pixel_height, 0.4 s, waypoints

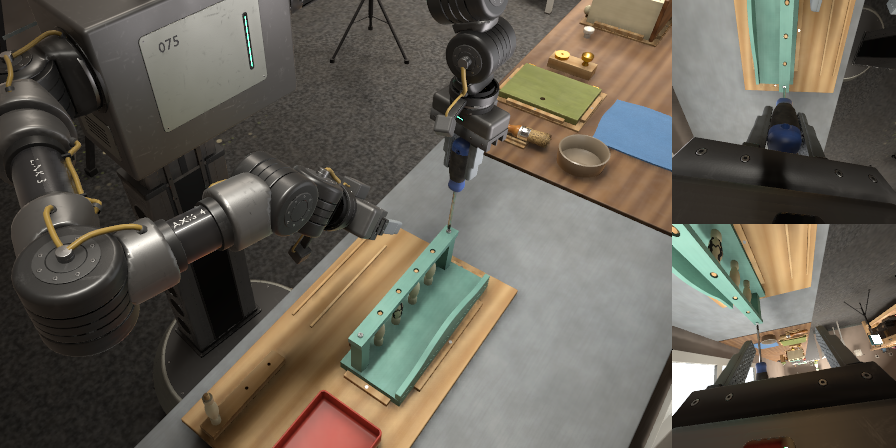R 41 691 652, 43 71 56, -80 0 61, 84. L 188 640 711, 0 100 0, -66 1 75, 33. Base. Camera 925, -1 74 67, 100 2 0

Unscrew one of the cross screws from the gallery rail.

R369213234500500500500 L459168275500511500467 B500500500
